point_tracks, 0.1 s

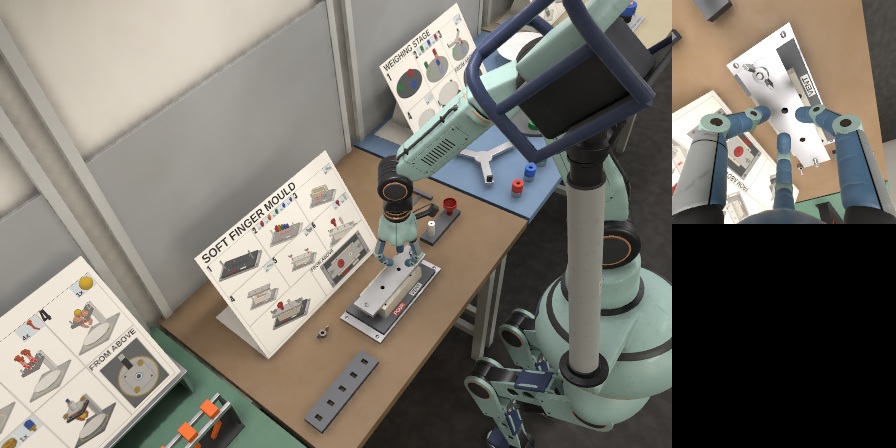R 149 78 1327, 12 68 73, -13 74 -66, 33, tips 0 -26 146, 20 12 146, -20 12 146. Base. Camera 1146, -12 -67 -73
0: (396.4, 221.7, 1.240)
1: (398.9, 247.6, 1.345)
2: (397.6, 265.0, 1.310)
3: (0.000, -0.026, 0.146)
4: (0.020, 0.012, 0.146)
5: (-0.020, 0.012, 0.146)
base: (0.000, 0.000, 0.000)

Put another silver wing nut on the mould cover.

0: (387.2, 227.9, 1.233)
1: (393.0, 253.6, 1.337)
2: (385.6, 271.3, 1.303)
3: (0.000, -0.027, 0.146)
4: (0.022, 0.013, 0.147)
5: (-0.022, 0.013, 0.147)
